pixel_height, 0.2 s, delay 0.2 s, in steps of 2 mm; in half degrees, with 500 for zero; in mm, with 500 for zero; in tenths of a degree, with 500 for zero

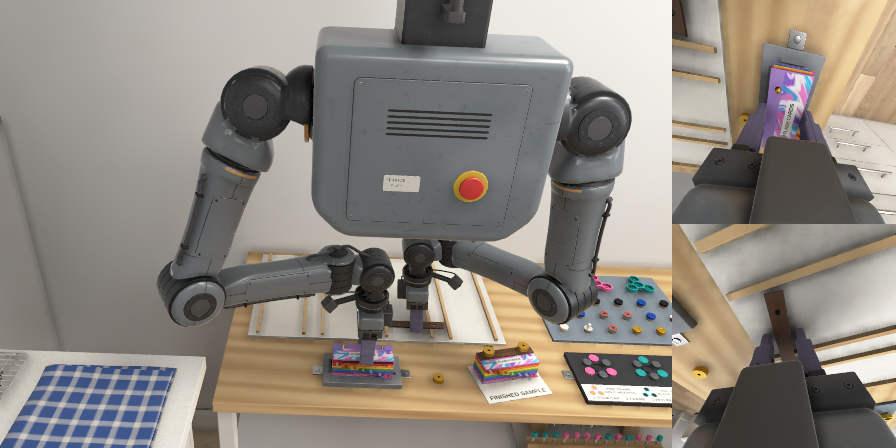R 235 906 1097, 9 100 0, 11 -1 99, 34. L 104 862 946, -1 100 1, 0 1 -100, 49. Base. Camera 1692, 2 51 86, 100 -5 0

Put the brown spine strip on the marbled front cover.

R415321392500500500500 L365349413500500500495
